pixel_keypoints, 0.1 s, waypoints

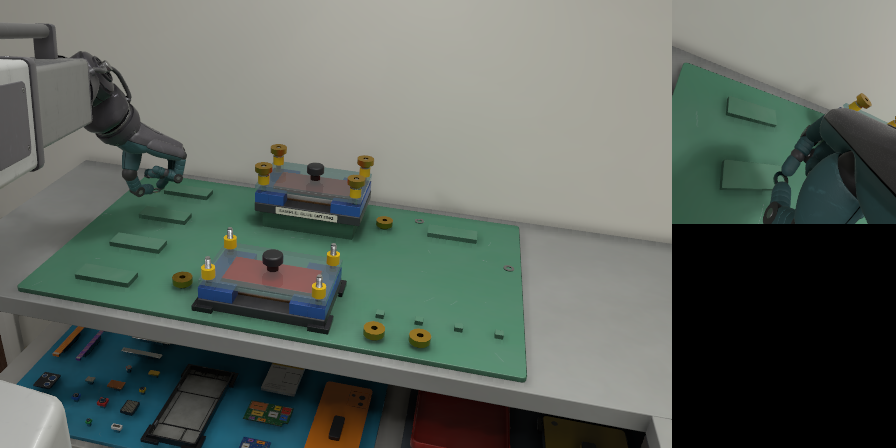R -283 -47 1061, -5 88 47, 69 -31 65, 0, tips 18 36 104, 19 58 104, 7 32 73, -8 29 67, -17 31 59. Base. Camera 536, 5 -88 -47

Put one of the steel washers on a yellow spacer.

R336342454335460454348451459t501503497i501495497m500500500r500500498l501500501 B500500500
